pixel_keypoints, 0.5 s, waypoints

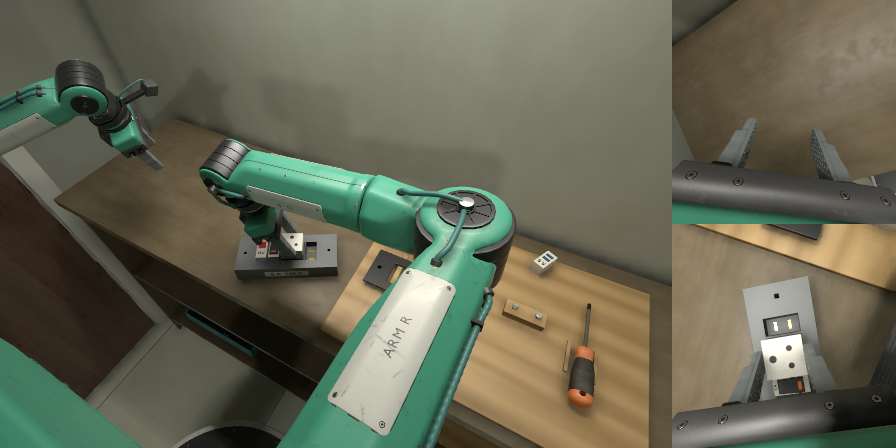R -93 34 721, 37 59 72, 1 77 -64, 44. L -418 -161 812, 11 36 93, 44 82 -37, 61. Base. Camera 635, -4 -65 -76

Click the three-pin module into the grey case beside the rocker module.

R420471516455512505452543512 L282344498 B500500500
